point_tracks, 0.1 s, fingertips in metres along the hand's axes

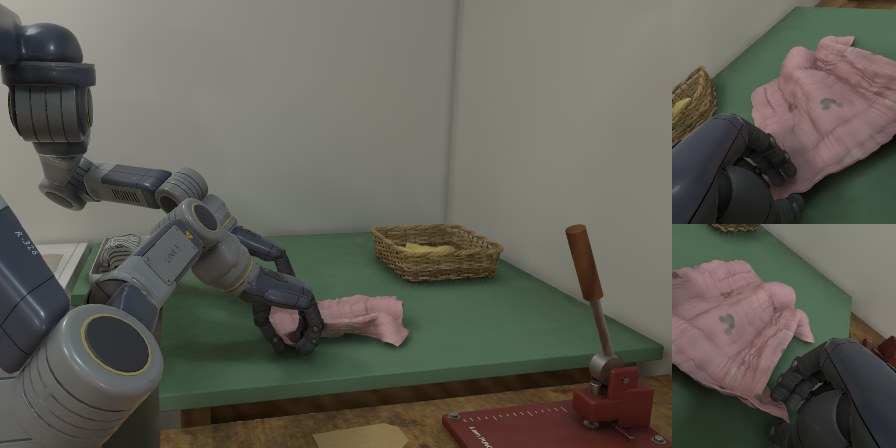R -67 171 919, 11 92 37, 92 -23 33, 14, tips 15 32 124, 22 62 126, 4 60 125, -12 61 122, -28 63 110. L -114 131 1097, 16 97 16, -98 17 -7, 15, tips 15 -33 124, 21 -63 126, 4 -61 125, -13 -62 122, -28 -64 110. Base. Camera 385, 2 -98 -21
0: (277.2, 266.8, 0.875)
1: (277.7, 344.6, 0.914)
2: (299.5, 337.8, 0.925)
3 thumb: (0.015, 0.032, 0.124)
4 index: (0.022, 0.062, 0.126)
5 middle: (0.004, 0.060, 0.125)
6 ring: (-0.012, 0.061, 0.122)
7 little: (-0.028, 0.063, 0.110)
10: (256.7, 231.6, 1.077)
11: (259.3, 300.7, 1.096)
12: (279.1, 297.1, 1.098)
13 thumb: (0.015, -0.033, 0.124)
14 index: (0.021, -0.063, 0.126)
15 middle: (0.004, -0.061, 0.125)
16 ring: (-0.013, -0.062, 0.122)
17 little: (-0.028, -0.064, 0.110)
base: (0.000, 0.000, 0.000)

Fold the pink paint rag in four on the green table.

0: (276.8, 266.5, 0.876)
1: (274.5, 345.2, 0.913)
2: (301.9, 336.6, 0.927)
3 thumb: (0.015, 0.028, 0.124)
4 index: (0.021, 0.065, 0.125)
5 middle: (0.004, 0.065, 0.125)
6 ring: (-0.012, 0.064, 0.121)
7 little: (-0.027, 0.067, 0.110)
10: (256.7, 231.5, 1.077)
11: (257.0, 301.1, 1.095)
12: (281.5, 296.6, 1.098)
13 thumb: (0.015, -0.028, 0.124)
14 index: (0.021, -0.065, 0.125)
15 middle: (0.004, -0.065, 0.125)
16 ring: (-0.012, -0.065, 0.121)
17 little: (-0.028, -0.067, 0.109)
